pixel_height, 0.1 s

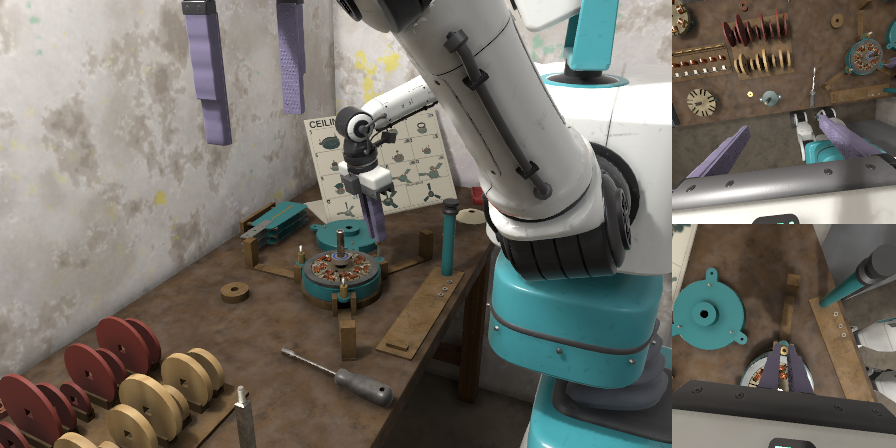R 75 520 1091, 18 98 12, 54 0 -84, 13. L -85 134 581, 0 100 0, 46 0 89, 128. Base. Camera 626, -1 41 91, 100 3 0

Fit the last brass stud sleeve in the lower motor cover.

R377234104500500500487 B500500500
